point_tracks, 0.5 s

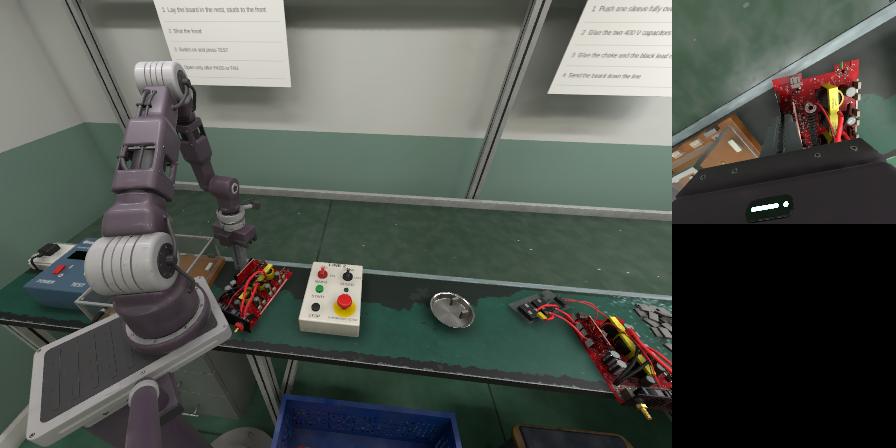R -286 123 819, -4 84 54, 92 24 -31, 6. Camera 1400, 0 -79 -61
0: (233.6, 230.9, 0.754)
1: (236.5, 262.6, 0.822)
2: (243.4, 265.0, 0.815)

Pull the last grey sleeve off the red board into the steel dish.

0: (230.9, 232.9, 0.743)
1: (237.5, 262.7, 0.819)
2: (242.9, 264.7, 0.813)
